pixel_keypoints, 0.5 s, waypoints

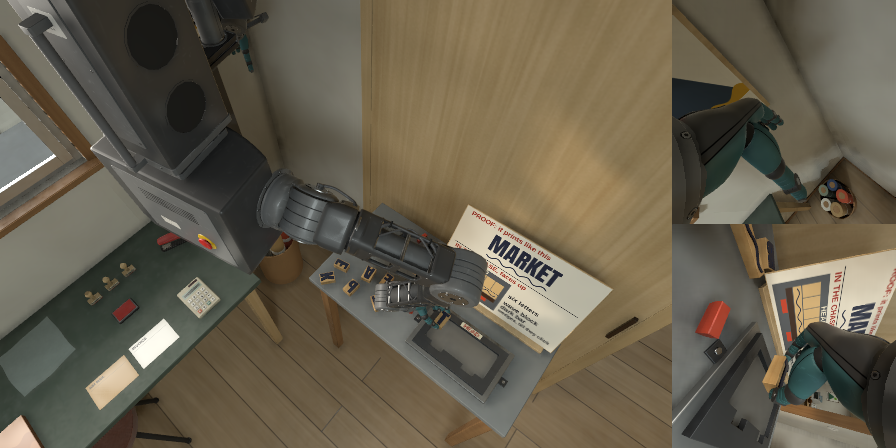R 325 287 1246, 60 75 26, 66 -65 36, 30, tips 15 15 124, 15 75 125, 6 45 62, -10 42 56. L -291 -517 1269, 8 53 84, 51 71 -49, 96, tips 15 12 123, 21 -106 124, 4 -106 125, -13 -107 122. Base. Camera 1300, -6 -53 -84

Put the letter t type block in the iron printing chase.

R584602521601648524607636519t501519497i502481496m500500500r500499500 L396199500 B500500500
